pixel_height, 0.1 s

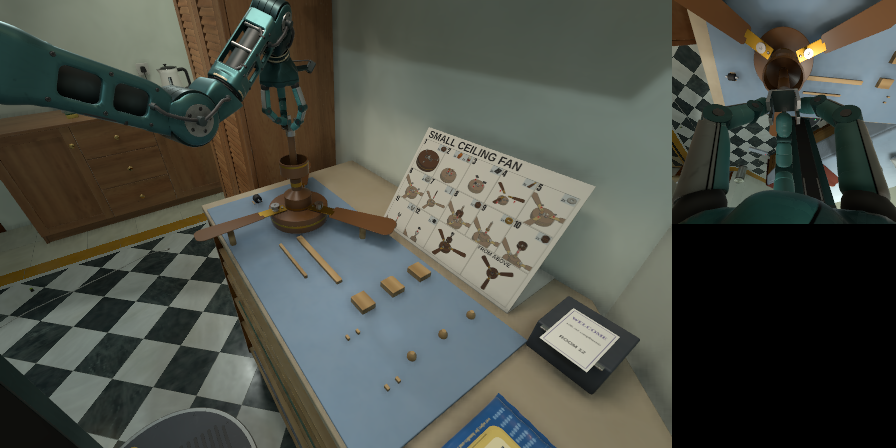R -136 257 801, 0 100 0, 15 0 -99, 18, tips 0 -25 152, 22 13 152, 0 0 141. Base. Camera 566, -1 58 81, 100 2 0

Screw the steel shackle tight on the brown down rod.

R283122310501515500485t500521491i474484485m500500500 B500500500
